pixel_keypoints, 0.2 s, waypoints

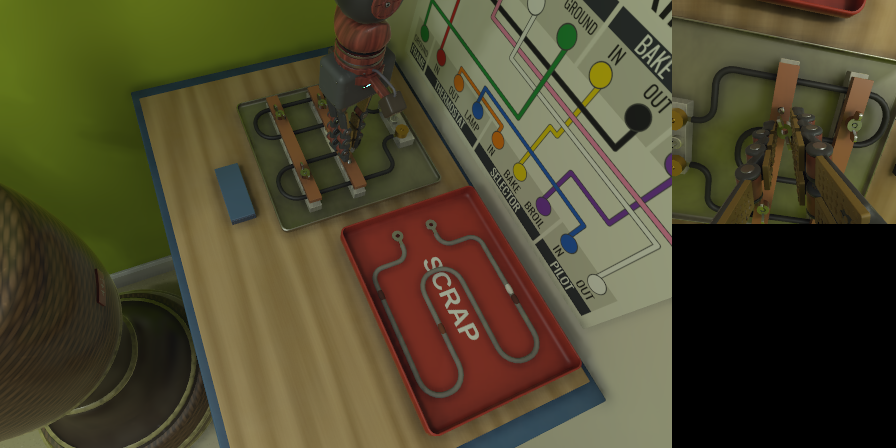R 18 -136 692, -7 45 89, -82 49 -30, 13. Camera 651, 7 -44 -89

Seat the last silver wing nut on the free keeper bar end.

R516299503516372502502382504
